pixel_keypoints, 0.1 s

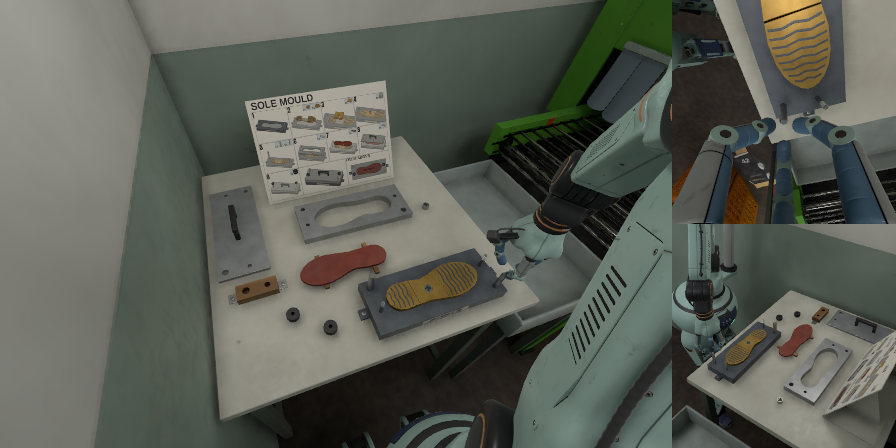R 383 93 652, 0 63 77, 45 -69 57, 24, tips 0 -19 147, 17 10 147, -17 10 147. Base. Head -19 50. Camera 1526, 0 -65 -76

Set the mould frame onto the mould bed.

R703512500669602456676528541t500441499i551529498m449529498
